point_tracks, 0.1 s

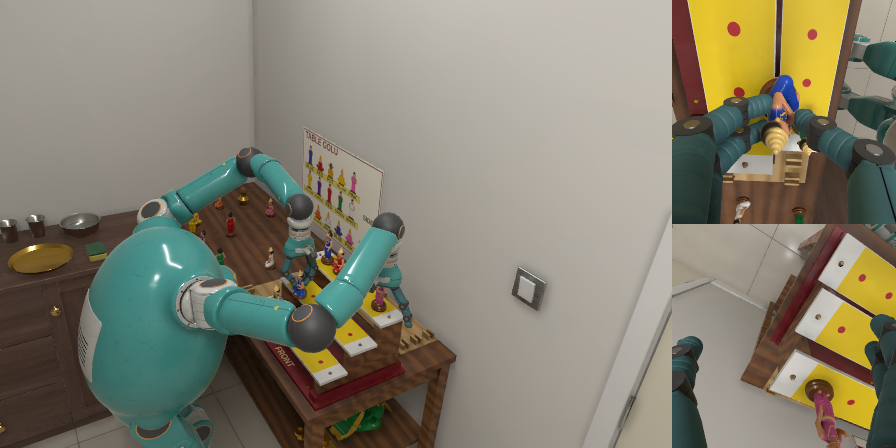R 107 218 1283, -4 89 46, -90 -24 38, 126, tips 0 -75 145, 12 75 146, -12 74 146. L -107 163 1520, -4 89 45, -85 20 -49, 15, tips 0 16 146, 12 -16 147, -12 -16 147. Base. Camera 1907, 5 -89 -45
0: (382.7, 270.3, 1.228)
1: (406.8, 321.1, 1.256)
2: (351.5, 303.1, 1.311)
3: (0.000, -0.075, 0.145)
4: (0.012, 0.075, 0.146)
5: (-0.012, 0.074, 0.146)
10: (298.4, 243.0, 1.466)
11: (292.6, 280.7, 1.512)
12: (303.2, 277.7, 1.529)
13: (0.000, 0.016, 0.146)
14: (0.012, -0.016, 0.147)
15: (-0.012, -0.016, 0.147)
base: (0.000, 0.000, 0.000)

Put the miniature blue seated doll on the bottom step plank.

0: (382.6, 270.6, 1.227)
1: (406.7, 321.4, 1.255)
2: (351.3, 303.3, 1.310)
3: (0.000, -0.076, 0.145)
4: (0.012, 0.074, 0.146)
5: (-0.012, 0.074, 0.147)
10: (298.3, 243.1, 1.465)
11: (294.6, 280.2, 1.514)
12: (300.9, 278.4, 1.524)
13: (0.000, 0.004, 0.141)
14: (0.012, -0.008, 0.144)
15: (-0.012, -0.006, 0.143)
base: (-0.023, -0.028, -0.002)
